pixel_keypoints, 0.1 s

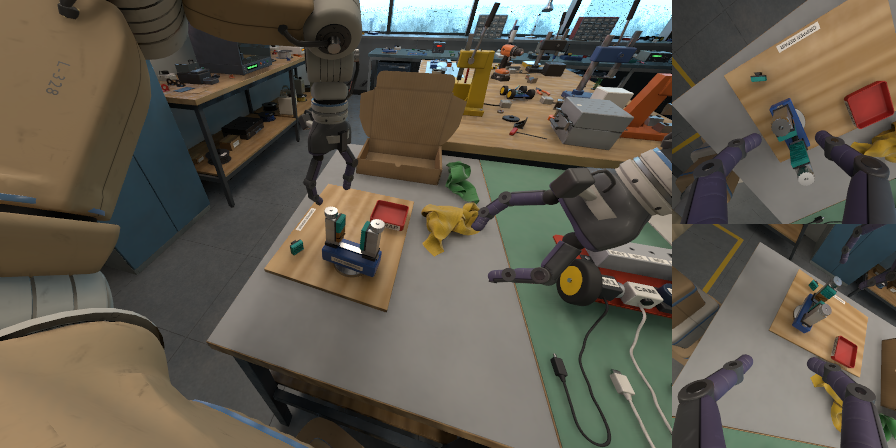R 221 31 354, -50 43 75, 0 -87 49, 62, tips 0 -44 146, 0 35 147. L -9 -67 514, 1 75 66, 73 -45 51, 62, tips 0 44 146, 0 -34 147. Base. Head 34 41. Camera 499, 0 -75 -66

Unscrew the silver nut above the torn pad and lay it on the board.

R705488675617554639615497617t500508500i500496500 L493370506505445500482463514t500492500i500506500 B500500500
